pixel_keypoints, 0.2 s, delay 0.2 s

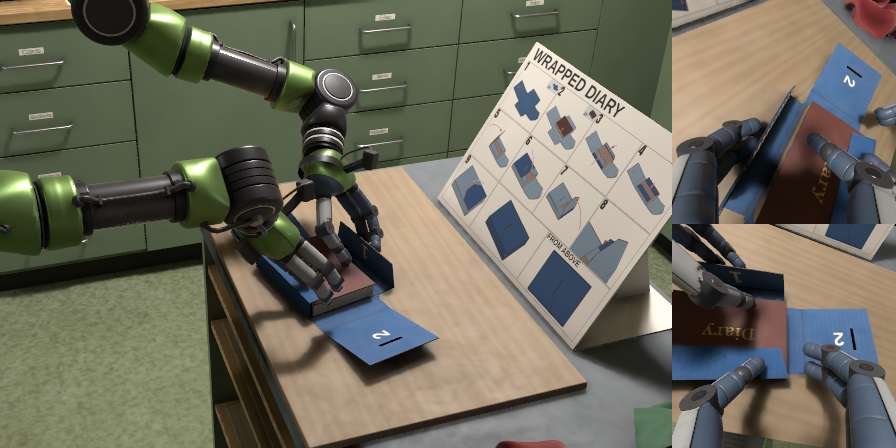R -28 79 1273, 53 62 58, 59 23 -77, 42, tips 0 -30 145, 12 29 147, -12 29 146. L 29 37 1375, 36 93 1, -53 21 -82, 51, tips 0 34 145, 12 -33 146, -12 -36 147. Base. Camera 799, 3 -85 -52

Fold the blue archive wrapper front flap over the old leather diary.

R427510503464584503492604500t500495501i500499500m500500500 L482418490500543494524524491t500501501i500500500m500505499 B500500500
